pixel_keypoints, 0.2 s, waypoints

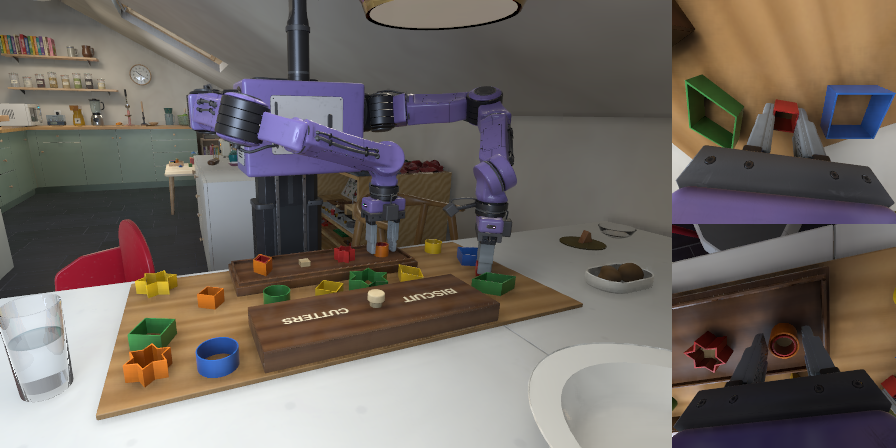R 112 55 963, -1 96 27, 93 -9 35, 46. L 340 97 900, -1 96 28, 27 -26 93, 28. Base. Camera 366, 1 -96 -27

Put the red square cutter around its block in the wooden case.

R544444489530518490555514489 L652466490645539487646547494 B500500500
